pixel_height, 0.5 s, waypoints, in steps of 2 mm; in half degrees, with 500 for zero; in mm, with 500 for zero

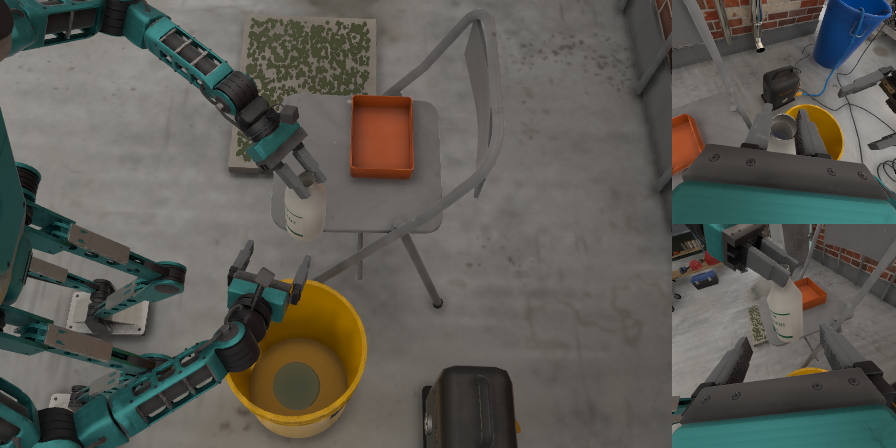R -80 1122 494, 25 38 89, 96 0 -27, 94. L -24 1095 627, 62 57 -54, -65 0 -76, 33. Camera 1807, 2 89 45, 100 -2 0

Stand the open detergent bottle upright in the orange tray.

R266270366500500500500 L345141355500468500467
